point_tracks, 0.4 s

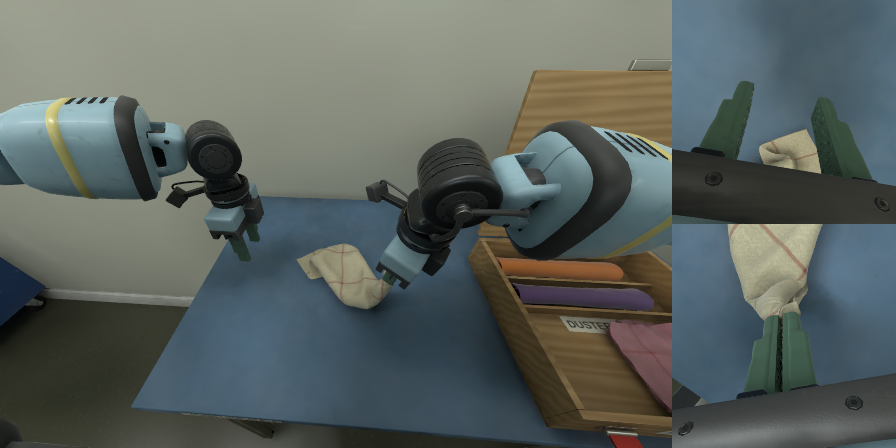R 97 89 391, -12 63 77, 60 -57 56, 2. L -182 46 471, 0 75 66, 8 -66 74, 45. Base. Head 5 42. Camera 449, 0 -74 -67
0: (418.4, 233.7, 0.298)
1: (387.5, 278.7, 0.385)
2: (393.3, 270.0, 0.397)
10: (230.8, 197.8, 0.391)
11: (253.8, 233.9, 0.495)
12: (242.4, 256.7, 0.447)
base: (0.000, 0.000, 0.000)
head: (0.086, 0.732)

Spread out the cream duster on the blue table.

0: (410.9, 186.0, 0.277)
1: (372.5, 236.6, 0.371)
2: (378.5, 229.2, 0.381)
10: (230.7, 197.8, 0.391)
11: (253.8, 233.9, 0.495)
12: (242.3, 256.7, 0.447)
head: (0.084, 0.732)
